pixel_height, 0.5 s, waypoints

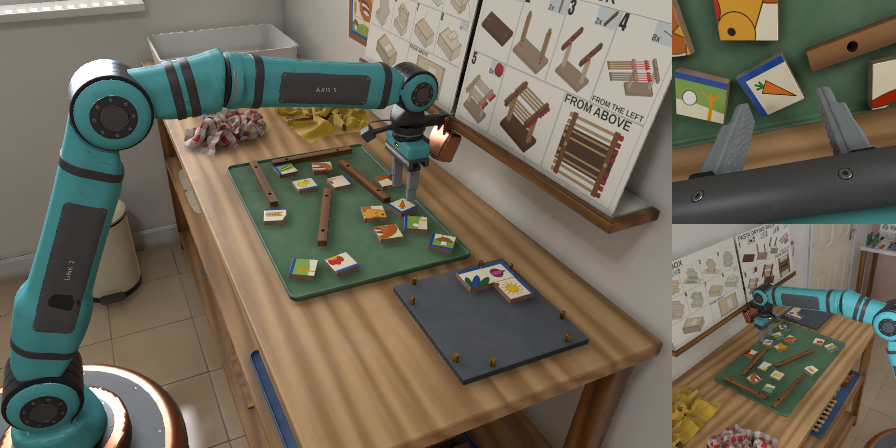R 147 593 1054, 0 100 -1, -36 1 93, 56. Camera 646, 0 55 84, 100 0 0

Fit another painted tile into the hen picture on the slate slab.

R382168048500499500500
